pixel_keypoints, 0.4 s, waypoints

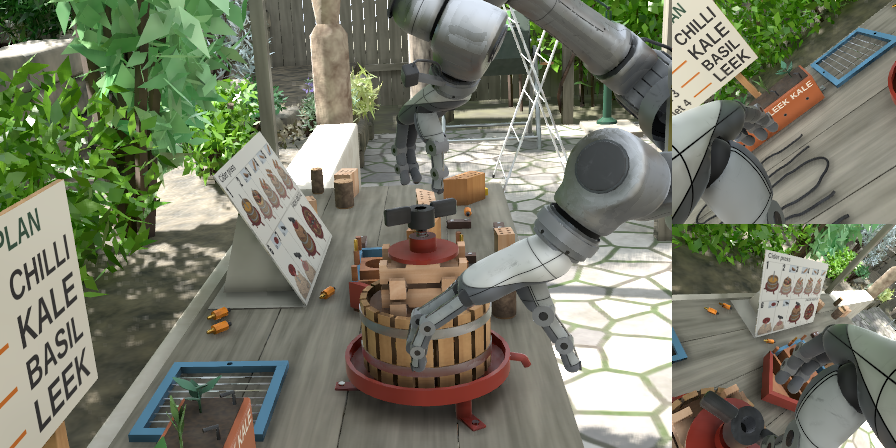R 123 -64 1158, 7 95 29, -40 -24 89, 54, tips 13 16 134, 26 86 136, 7 86 136, -11 43 71. L 166 143 860, 4 95 30, 99 0 -14, 104, tips 7 27 126, 25 -129 125, 7 -129 125, -12 -129 121. Base. Camera 602, -7 -95 -29

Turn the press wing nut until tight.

R582304500595436507576426493t517588467i502562475m498577477r492598546 L658541500716704500597700500t500499500m500500500r500499500 B500500500
